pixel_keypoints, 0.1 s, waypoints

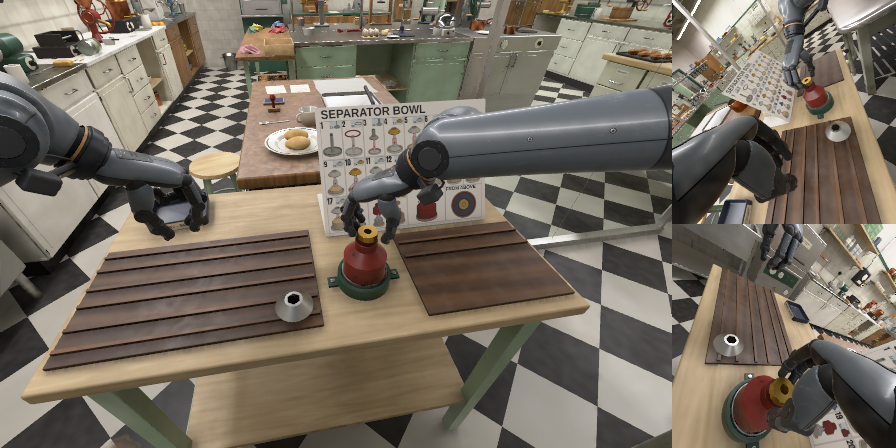R 62 15 546, 2 78 63, -89 -28 37, 44, tips 17 16 123, 26 77 125, 6 77 124, -15 77 121. L -242 3 460, 0 77 64, -75 43 -51, 19, tips 17 -29 124, 25 -65 125, 6 -64 124, -13 -40 67. Base. Head 3 40. Camera 494, 0 -77 -64

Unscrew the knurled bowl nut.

R535426499545521493518501506t500500500i500500500m500500500r500500500 L311396501329511498357492503t500500500i500500499m500500500r500500500 B500500501 E499500
